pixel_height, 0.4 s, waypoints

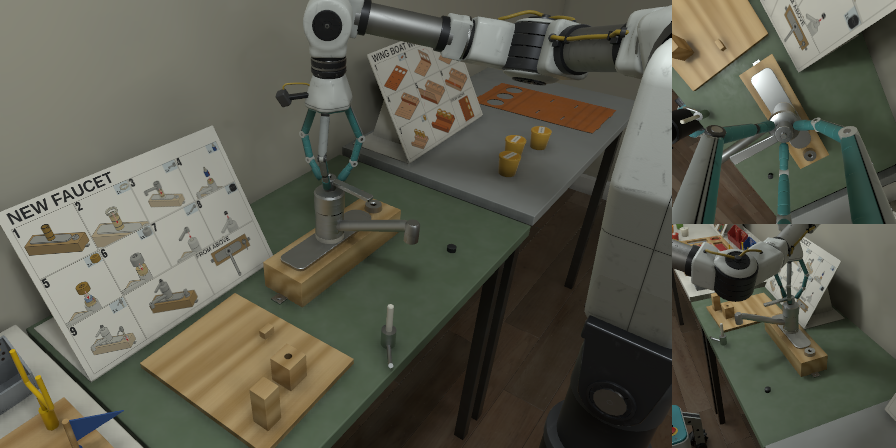R -13 516 921, 0 100 0, 18 0 98, 33, tips 0 -23 199, 20 12 200, -20 12 199. Base. Camera 718, 0 56 83, 100 0 0

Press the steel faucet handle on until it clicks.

R329179198500500500474t500523493i472484490m527485490 B500500500
